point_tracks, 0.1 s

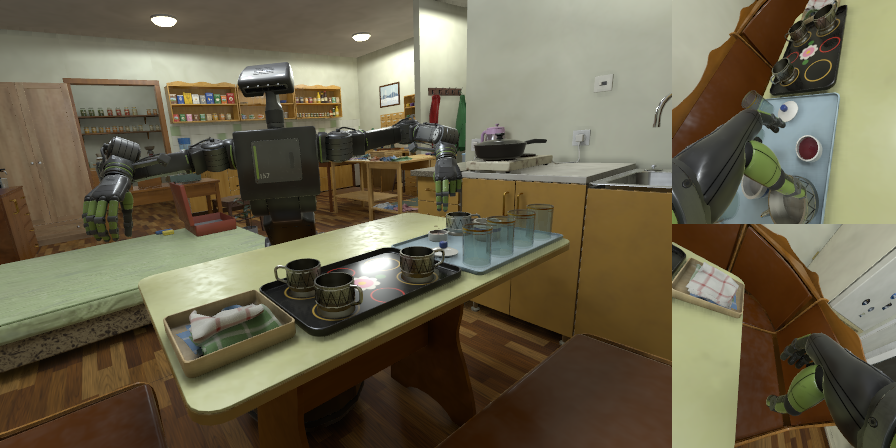R -493 21 807, 8 99 9, 12 8 -99, 60, tips 15 10 125, 21 84 125, 4 85 126, -12 84 122, -28 87 109. L 324 -63 1080, 7 97 23, 24 -24 94, 95, tips 15 8 124, 24 -102 125, 7 -101 125, -10 -40 66, -21 -39 59. Base. Camera 328, -7 -97 -23
0: (112.3, 179.3, 0.796)
1: (127.5, 230.2, 0.847)
2: (110.7, 234.0, 0.768)
3: (0.015, 0.010, 0.125)
4: (0.021, 0.084, 0.125)
5: (0.004, 0.085, 0.126)
6: (-0.012, 0.084, 0.122)
7: (-0.028, 0.087, 0.109)
10: (440.7, 162.8, 1.052)
11: (439.9, 199.0, 1.134)
12: (441.4, 206.1, 1.027)
13: (0.015, 0.008, 0.124)
14: (0.024, -0.102, 0.125)
15: (0.007, -0.101, 0.125)
16: (-0.010, -0.040, 0.066)
17: (-0.021, -0.039, 0.059)
base: (0.000, 0.000, 0.000)

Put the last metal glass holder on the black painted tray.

0: (112.1, 179.3, 0.796)
1: (127.4, 230.1, 0.847)
2: (110.5, 234.0, 0.767)
3: (0.015, 0.009, 0.125)
10: (448.7, 163.2, 1.073)
11: (447.3, 198.4, 1.156)
12: (449.2, 205.7, 1.049)
